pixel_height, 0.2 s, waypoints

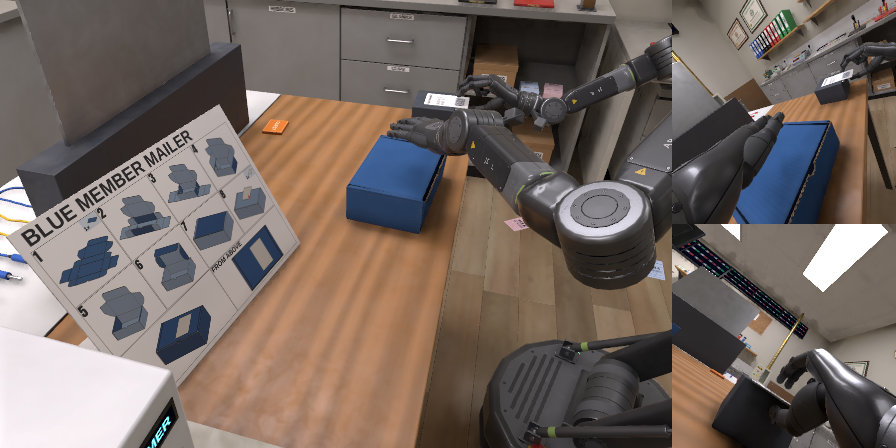R 340 556 1309, -88 42 23, -41 -91 11, 31, tips 15 24 124, 24 70 125, 6 70 125, -10 40 66, -21 39 60. L 187 522 919, -2 94 34, 42 31 -85, 30, tips 55 -104 74, 27 -144 97, 4 -153 102, -17 -146 96, -39 -123 85. Base. Camera 637, 0 59 81, 100 0 0

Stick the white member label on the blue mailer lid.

R463100081500500500491t500504500i500496500m500495500r500500500l500500500 L428162115501500500501t500500500i500500500m500500500r500499498 B500500500
